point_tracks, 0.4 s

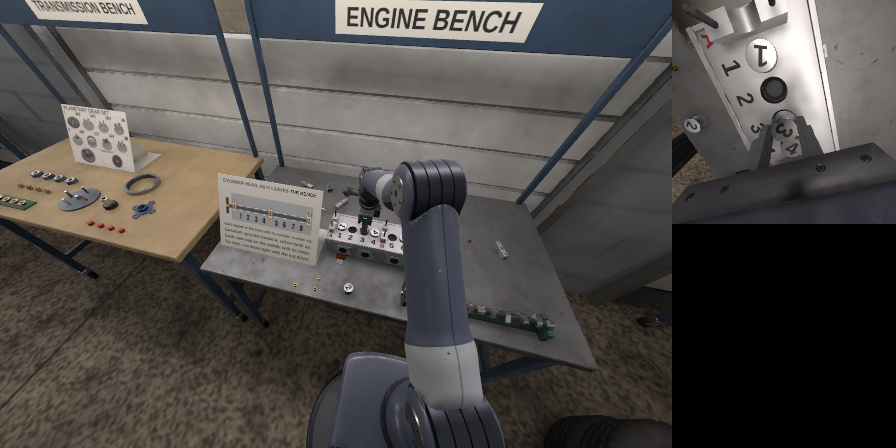R 110 12 854, 0 67 75, 25 -72 64, 34. Base. Head 14 48. Camera 777, 0 -66 -75
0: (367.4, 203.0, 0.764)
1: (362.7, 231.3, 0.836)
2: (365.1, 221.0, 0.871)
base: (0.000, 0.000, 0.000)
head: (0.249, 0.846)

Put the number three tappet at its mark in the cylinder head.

0: (367.2, 204.6, 0.770)
1: (363.3, 229.2, 0.853)
2: (364.2, 225.4, 0.866)
